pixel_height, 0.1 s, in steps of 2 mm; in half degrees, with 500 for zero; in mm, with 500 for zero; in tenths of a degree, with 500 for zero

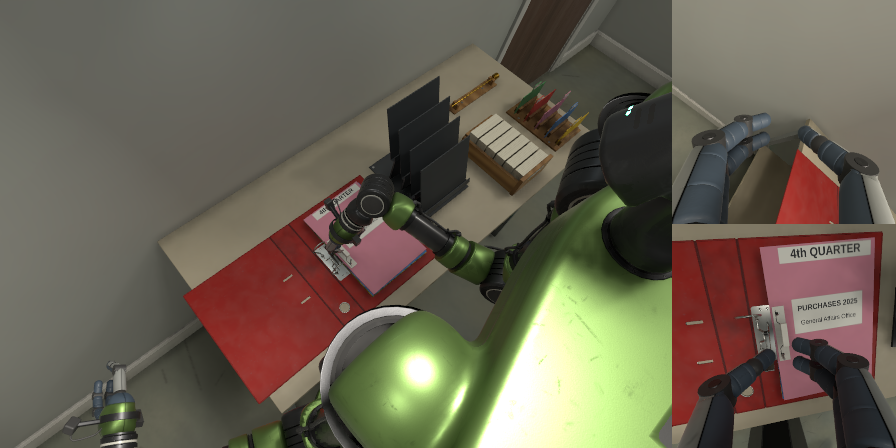R 74 1017 489, 1 98 21, 77 -14 62, 18, tips 0 -18 146, 12 17 147, -12 17 147. L -408 947 137, -51 50 71, 36 -62 70, 29, tips 0 24 145, 12 -23 147, -12 -23 146. Base. Camera 1922, 5 88 47, 100 -5 0

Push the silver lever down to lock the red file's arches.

R348250444500500500499t500500500i500500500m500501500 L107376487500500500501t500500500i500500500m500500500 B500500500
